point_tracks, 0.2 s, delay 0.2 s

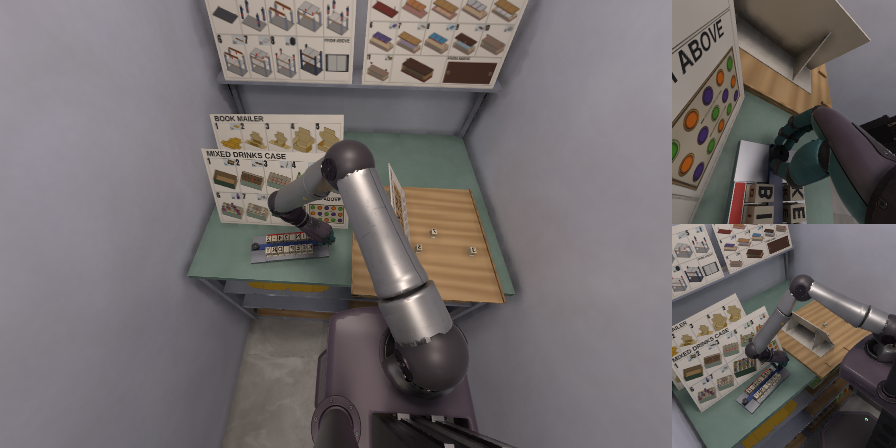R -50 56 911, 4 54 84, 97 20 -17, 19, tips 16 30 124, 24 63 125, 6 65 125, -10 43 56, -22 42 51. Base. Head 3 57. Camera 843, 0 -54 -84
0: (318.6, 220.4, 0.810)
1: (316.6, 236.9, 0.914)
2: (326.6, 239.0, 0.908)
3: (0.016, 0.030, 0.124)
4: (0.024, 0.063, 0.125)
5: (0.006, 0.065, 0.125)
6: (-0.010, 0.043, 0.056)
7: (-0.022, 0.042, 0.051)
base: (0.000, 0.000, 0.000)
head: (0.048, 1.001)

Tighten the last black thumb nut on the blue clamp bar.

0: (318.4, 220.6, 0.809)
1: (318.0, 237.6, 0.912)
2: (324.5, 239.3, 0.907)
3: (0.016, 0.032, 0.123)
5: (0.006, 0.064, 0.125)
